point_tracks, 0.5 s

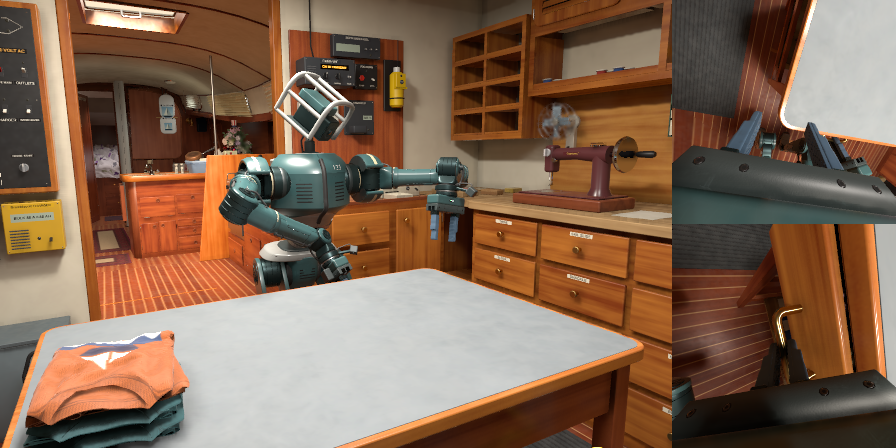R 47 225 1383, 48 84 -26, 36 -45 -82, 12. L 320 38 1382, -8 100 -4, -86 -9 -50, 60. Base. Camera 1165, -2 -99 -16
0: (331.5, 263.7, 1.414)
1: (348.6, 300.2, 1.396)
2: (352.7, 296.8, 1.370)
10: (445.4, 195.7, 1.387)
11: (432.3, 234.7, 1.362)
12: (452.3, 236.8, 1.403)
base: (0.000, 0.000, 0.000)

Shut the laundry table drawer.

0: (335.7, 265.8, 1.390)
1: (353.9, 302.4, 1.366)
2: (356.4, 300.2, 1.350)
10: (445.4, 195.7, 1.387)
11: (432.2, 234.7, 1.362)
12: (452.3, 236.8, 1.403)
